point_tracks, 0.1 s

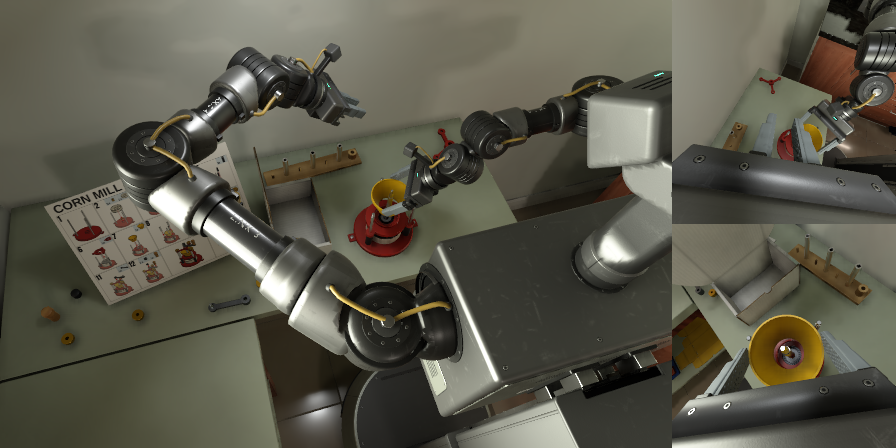R 139 -75 1126, -61 26 75, 25 -84 49, 98. L 43 -251 978, 68 4 73, 43 79 -44, 23. Base. Camera 1128, 2 -50 -87
0: (428.2, 176.9, 1.036)
1: (386.6, 212.6, 1.097)
2: (395.4, 174.3, 1.155)
10: (315.5, 92.9, 0.890)
11: (359.5, 113.5, 0.969)
12: (350.6, 100.1, 0.988)
base: (0.000, 0.000, 0.000)

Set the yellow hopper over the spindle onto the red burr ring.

0: (425.6, 185.4, 1.066)
1: (385.5, 217.9, 1.129)
2: (393.4, 183.4, 1.182)
10: (315.5, 93.0, 0.890)
11: (359.5, 113.6, 0.969)
12: (350.6, 100.2, 0.987)
